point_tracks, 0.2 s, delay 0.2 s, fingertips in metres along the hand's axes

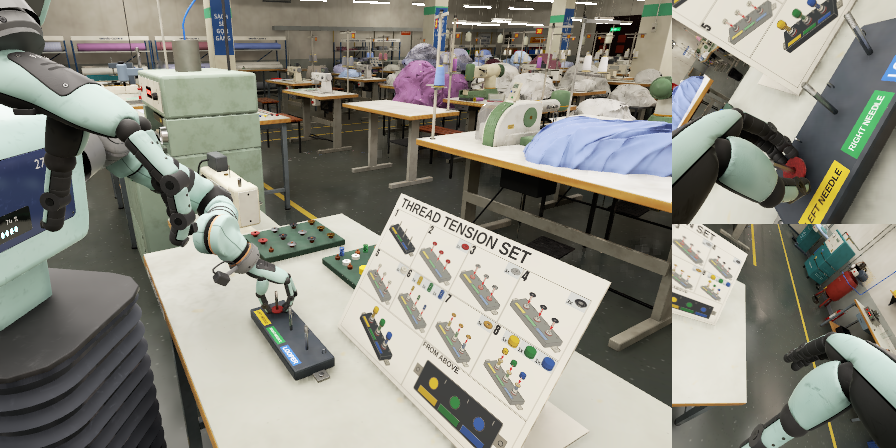R -153 -2 313, 1 93 37, 99 5 -14, 81, tips 13 -10 103, 18 89 104, 3 90 105. L -122 172 928, 4 91 42, -97 13 -19, 20, tips 14 -22 105, 20 -54 105, 6 -55 106. Base. Camera 1336, -1 -93 -37
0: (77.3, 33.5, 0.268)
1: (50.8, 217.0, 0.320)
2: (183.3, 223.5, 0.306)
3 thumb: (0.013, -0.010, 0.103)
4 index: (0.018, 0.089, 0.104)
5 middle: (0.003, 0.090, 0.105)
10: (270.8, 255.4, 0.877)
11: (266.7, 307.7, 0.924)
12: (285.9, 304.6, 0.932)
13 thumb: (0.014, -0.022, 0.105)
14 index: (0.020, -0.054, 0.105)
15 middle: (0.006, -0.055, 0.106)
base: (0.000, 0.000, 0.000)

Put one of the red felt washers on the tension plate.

0: (77.2, 33.5, 0.268)
1: (50.7, 217.0, 0.320)
2: (183.2, 223.5, 0.305)
10: (270.8, 255.6, 0.878)
11: (267.1, 307.7, 0.925)
12: (285.4, 304.9, 0.932)
13 thumb: (0.014, -0.021, 0.105)
14 index: (0.020, -0.053, 0.105)
15 middle: (0.006, -0.054, 0.106)
